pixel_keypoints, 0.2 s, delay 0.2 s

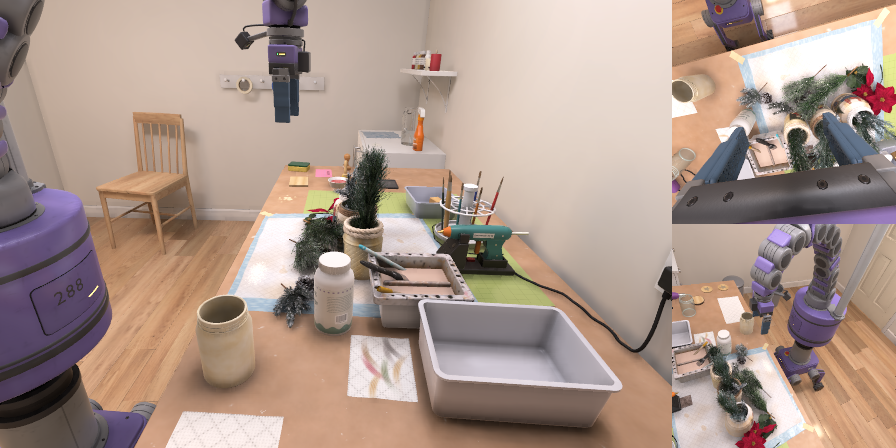R -99 -227 739, -3 91 41, 6 -40 91, 94. Base. Camera 473, 2 -91 -41

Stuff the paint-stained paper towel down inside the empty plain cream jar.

R463245432460355432469341441
